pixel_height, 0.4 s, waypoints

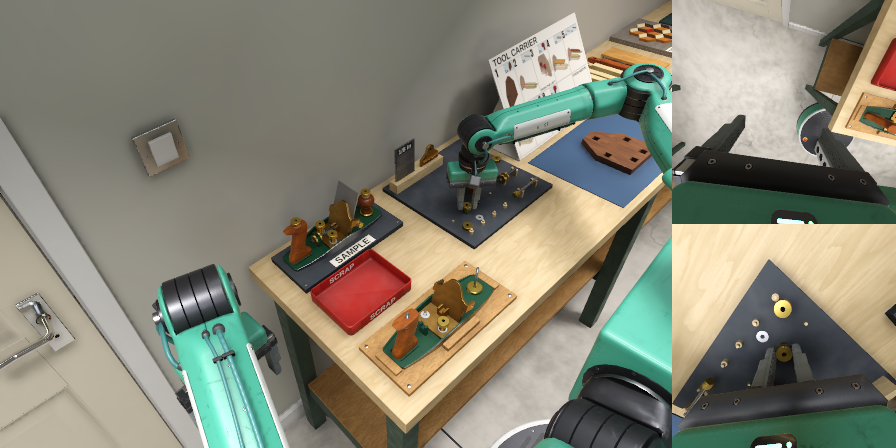R 262 849 943, -1 100 0, -100 -1 -1, 24. L -189 634 337, 0 100 0, 72 0 70, 110. Base. Camera 894, -6 69 73, 100 9 0

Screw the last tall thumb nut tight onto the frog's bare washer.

R467195076500498500476 L240392260500500500500 B500500500
